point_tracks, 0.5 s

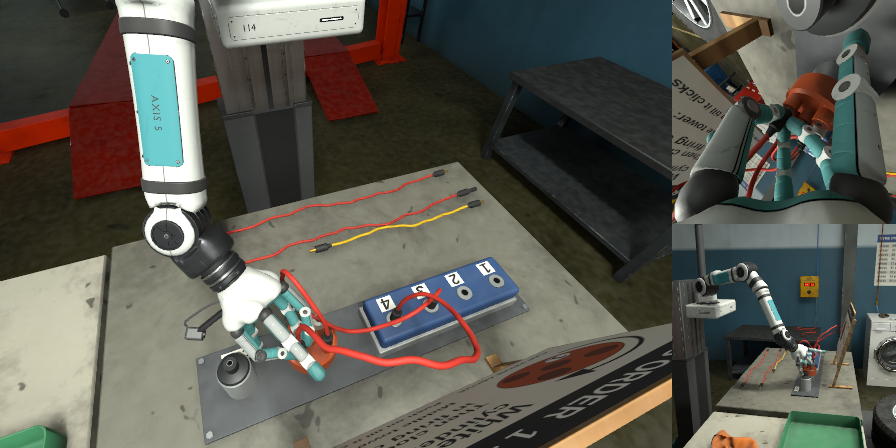R -63 191 515, 60 75 28, 54 -64 55, 11, tips 0 -13 144, 95 -31 143, 4 11 144, -9 13 146, -95 -31 143. Base. Camera 637, 2 -66 -75
0: (243.9, 291.3, 0.481)
1: (289.2, 352.4, 0.506)
2: (301.1, 335.7, 0.523)
3: (0.000, -0.013, 0.144)
4: (0.095, -0.031, 0.143)
5: (0.004, 0.011, 0.144)
6: (-0.009, 0.013, 0.146)
7: (-0.095, -0.031, 0.143)
base: (0.000, 0.000, 0.000)

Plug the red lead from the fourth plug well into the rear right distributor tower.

0: (247.2, 295.5, 0.492)
1: (293.2, 352.1, 0.521)
2: (300.8, 341.5, 0.532)
3: (0.000, 0.008, 0.130)
4: (0.100, -0.033, 0.140)
5: (-0.003, -0.005, 0.132)
6: (0.005, -0.006, 0.132)
7: (-0.099, -0.033, 0.140)
